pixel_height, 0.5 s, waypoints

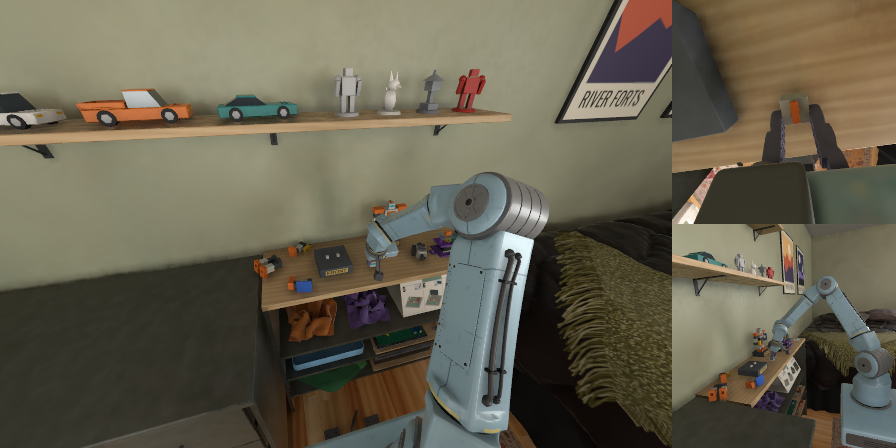R 123 552 597, -7 94 34, 97 -1 23, 25. Base. Camera 586, 0 55 84, 100 0 0

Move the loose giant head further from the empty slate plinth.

R369264023500500500513
